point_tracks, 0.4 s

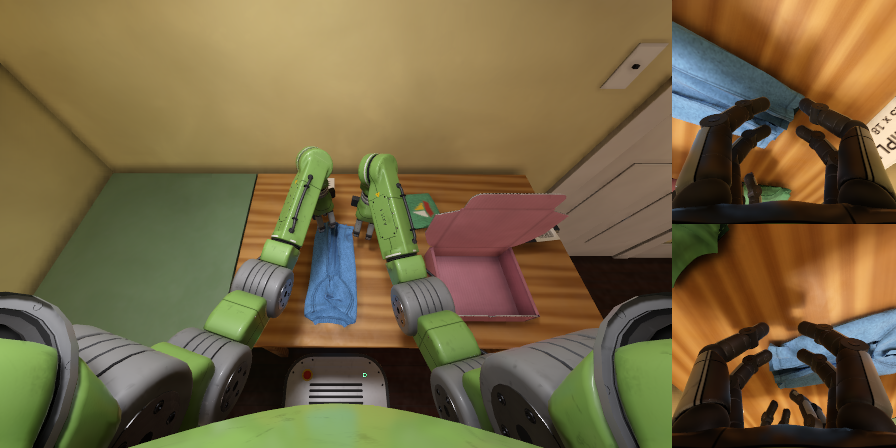R 92 10 805, -3 54 84, -28 81 -52, 31, tips 18 -24 146, 18 23 146, -18 23 146, -18 -23 146. L -45 -12 827, 4 53 85, -40 -77 50, 32, tips 19 24 147, 18 -24 147, -18 -23 147, -18 23 147. Base. Head 0 57. Camera 757, 0 -54 -84
0: (369.2, 203.7, 0.704)
1: (365.5, 219.9, 0.819)
2: (362.0, 232.9, 0.792)
3: (0.018, -0.024, 0.146)
4: (0.018, 0.023, 0.146)
5: (-0.018, 0.023, 0.146)
6: (-0.018, -0.023, 0.146)
10: (317.9, 196.6, 0.726)
11: (318.4, 213.3, 0.840)
12: (324.3, 225.3, 0.815)
13: (0.019, 0.024, 0.147)
14: (0.018, -0.024, 0.147)
15: (-0.018, -0.023, 0.147)
16: (-0.018, 0.023, 0.147)
base: (0.000, 0.000, 0.000)
head: (0.000, 0.998)

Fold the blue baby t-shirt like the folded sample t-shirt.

0: (359.9, 199.0, 0.725)
1: (355.2, 215.2, 0.840)
2: (354.2, 228.2, 0.813)
4: (0.018, 0.024, 0.146)
10: (318.7, 196.3, 0.733)
11: (321.6, 212.6, 0.848)
12: (323.6, 225.4, 0.821)
15: (-0.018, -0.024, 0.147)
head: (0.002, 0.998)
